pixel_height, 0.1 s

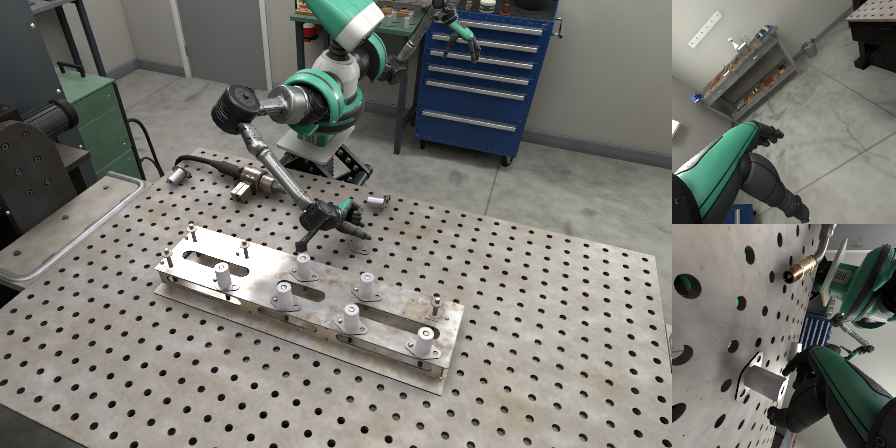R 78 862 998, 80 59 8, -20 15 97, 32, tips 15 14 124, 15 79 125, 6 44 73, -10 40 65, -21 39 59. L 476 685 1807, 0 100 0, -92 0 40, 96, tips 15 12 123, 21 -106 124, 4 -106 125, -13 -107 122, -28 -104 102. Base. Camera 916, 0 64 77, 100 0 0

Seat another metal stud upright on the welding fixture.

R363228057499501518499t500500500i500500500m500500500r500500501l500501499 L458057230
